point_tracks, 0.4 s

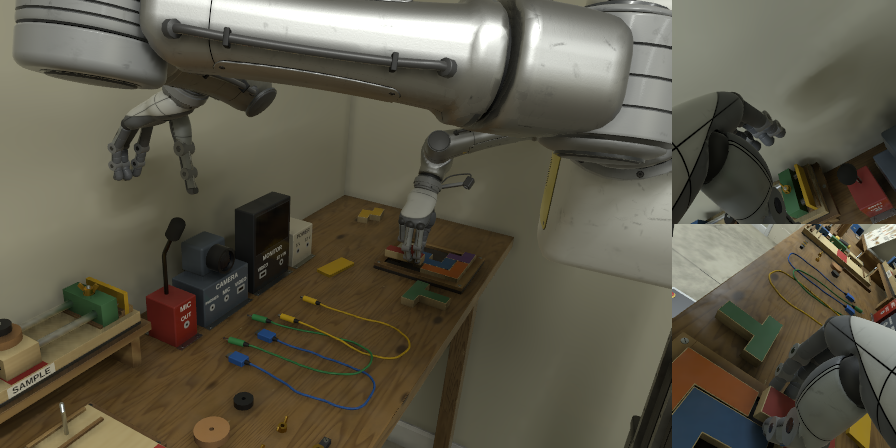R 186 69 1304, -6 92 39, -49 32 -81, 24, tips 15 27 134, 25 67 136, 6 68 136, -11 47 60. L -266 -72 865, -6 92 39, 91 21 -37, 104, tips 9 10 133, 25 -112 135, 6 -113 135, -11 -113 131. Base. Camera 621, 6 -92 -40
0: (421.6, 204.7, 1.257)
1: (418.9, 249.5, 1.322)
2: (411.9, 256.3, 1.286)
3: (0.015, 0.027, 0.134)
4: (0.025, 0.067, 0.136)
5: (0.006, 0.068, 0.136)
6: (-0.011, 0.047, 0.060)
10: (156.5, 97.5, 0.818)
11: (194.5, 183.6, 0.842)
12: (130.5, 168.8, 0.887)
13: (0.009, 0.010, 0.133)
14: (0.025, -0.112, 0.135)
15: (0.006, -0.113, 0.135)
16: (-0.011, -0.113, 0.131)
base: (0.000, 0.000, 0.000)

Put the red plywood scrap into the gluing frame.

0: (420.9, 207.0, 1.257)
1: (417.1, 252.9, 1.316)
2: (412.1, 257.3, 1.293)
3: (0.013, 0.048, 0.128)
4: (0.024, 0.055, 0.132)
5: (0.006, 0.058, 0.131)
10: (156.7, 97.5, 0.817)
11: (194.6, 183.6, 0.842)
12: (130.7, 168.7, 0.887)
